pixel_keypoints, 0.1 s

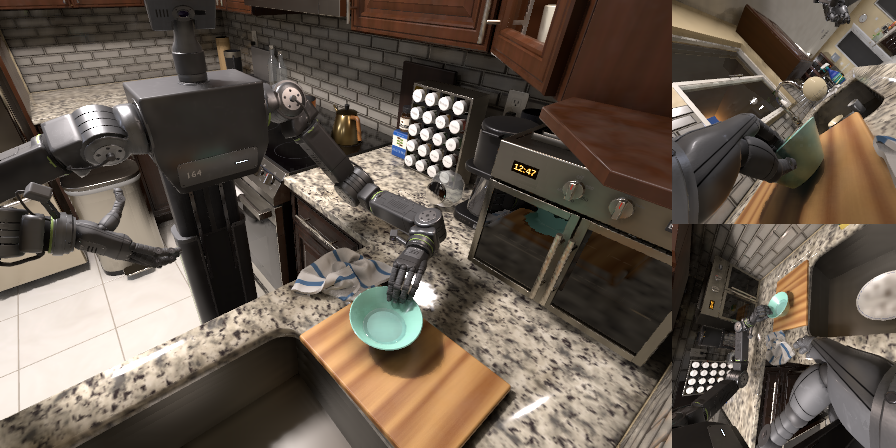R -320 -8 624, 44 -48 76, 67 74 8, 81, tips 12 -31 89, 18 110 90, 3 111 91, -11 111 88, -26 105 70. L 121 153 755, -32 95 -4, 37 16 91, 0, tips 14 -35 104, 17 -47 106, 4 -46 105, -10 -51 102, -23 -56 91. Camera 628, 1 -82 -57

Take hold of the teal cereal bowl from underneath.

R264551520303456499346516510t500500500m500500500r500500500l500501499 L574499472559583464557582463t501474486i499519491m500508496r500502499l500501500
